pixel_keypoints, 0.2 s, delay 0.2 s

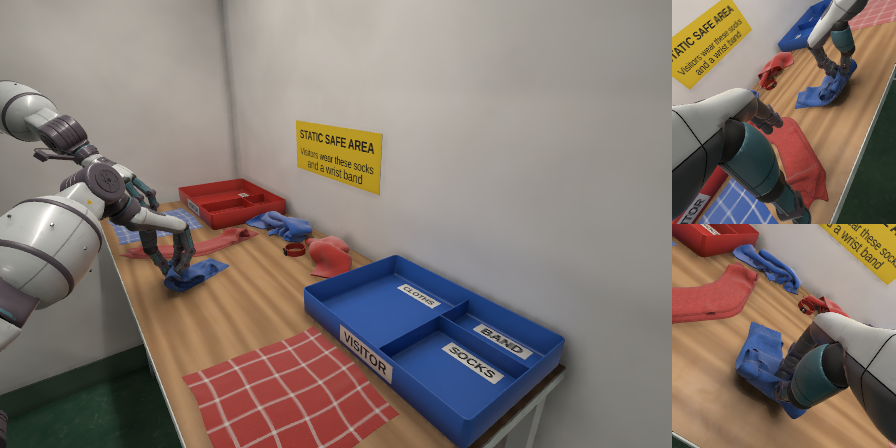R -396 101 879, 2 93 37, 74 -26 61, 1, tips 22 45 154, 29 67 155, 5 66 155. L -595 -32 1030, 8 93 36, -100 7 3, 119, tips 21 14 152, 30 -130 153, 6 -130 154. Base. Camera 477, 1 -93 -36

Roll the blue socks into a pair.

R337483521339554512343552508t503535485i500477489m501488494 L277420500t500499500i500500500m500500500 B500500500
